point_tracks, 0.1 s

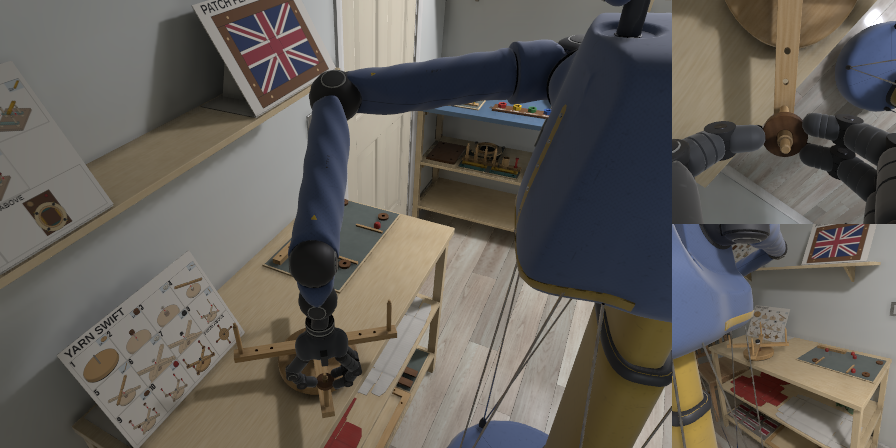R -25 360 1126, 4 80 59, 99 -12 10, 31, tips 0 -28 158, 15 25 160, -15 26 160. Base. Camera 1112, -4 -82 -58
0: (321.1, 347.0, 1.055)
1: (312.8, 383.5, 1.124)
2: (335.2, 380.0, 1.129)
3: (0.000, -0.028, 0.158)
4: (0.015, 0.025, 0.160)
5: (-0.015, 0.026, 0.160)
base: (0.000, 0.000, 0.000)

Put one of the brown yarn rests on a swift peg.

0: (322.0, 357.6, 1.075)
1: (317.0, 392.4, 1.144)
2: (332.6, 389.9, 1.147)
3: (0.000, -0.023, 0.156)
4: (0.015, 0.021, 0.158)
5: (-0.015, 0.022, 0.158)
